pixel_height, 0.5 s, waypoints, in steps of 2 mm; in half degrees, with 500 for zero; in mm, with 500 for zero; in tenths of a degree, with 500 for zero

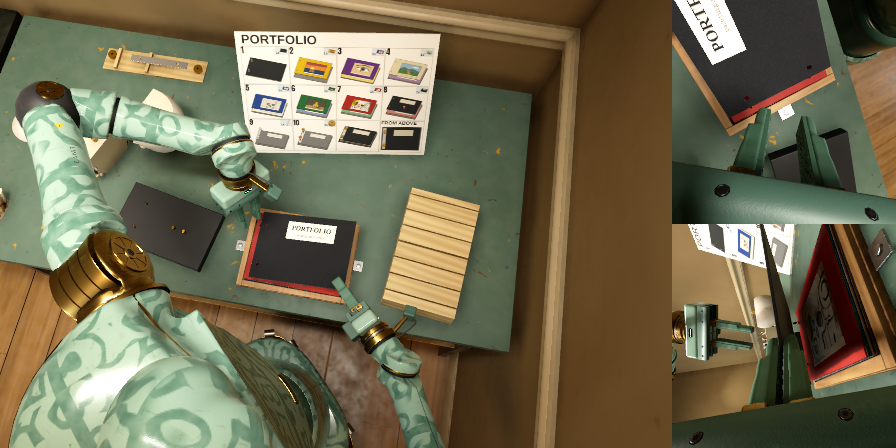R 2 1148 221, -55 17 82, 22 97 -5, 2. L -184 1101 352, 3 94 -34, -73 -21 -65, 25. Base. Camera 2019, 0 96 29, 100 0 0

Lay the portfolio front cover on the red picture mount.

R332282432500500500498 L248217459 B500500500
